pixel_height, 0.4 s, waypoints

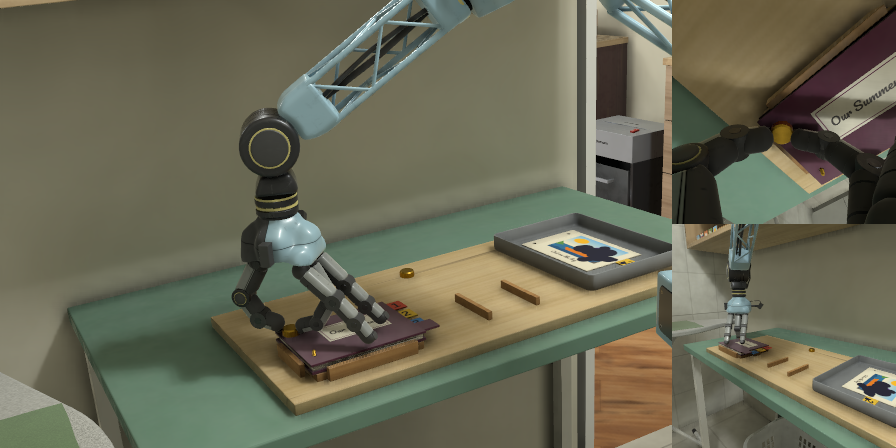R -110 519 1127, 1 100 0, 96 0 -30, 17, tips 0 -23 158, 30 125 157, 0 17 160, -30 124 158. Camera 574, -3 31 95, 100 9 0

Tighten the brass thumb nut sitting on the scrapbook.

R291328055500510500485t500504498i500502498m500493497r500503498
